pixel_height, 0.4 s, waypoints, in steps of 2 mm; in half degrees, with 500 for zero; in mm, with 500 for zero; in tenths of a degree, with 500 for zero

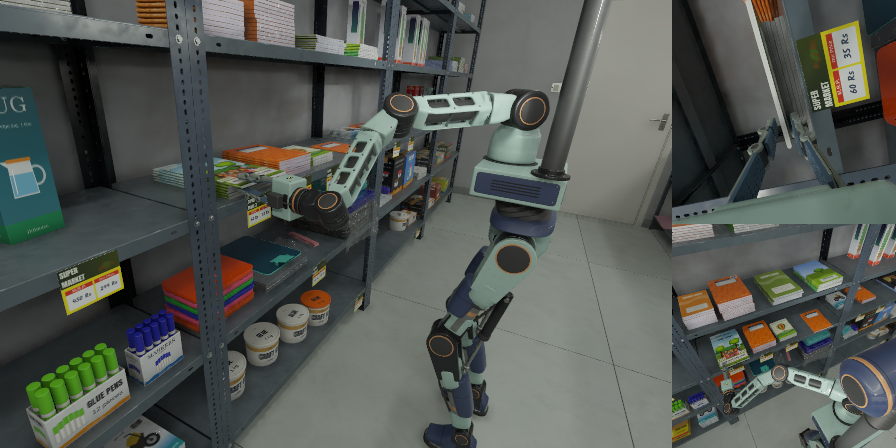R -221 279 936, -81 -1 58, -2 100 0, 24. Base. Camera 1263, 2 38 93, 100 -5 0

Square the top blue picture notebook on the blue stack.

R259184494496497495500 B500500500
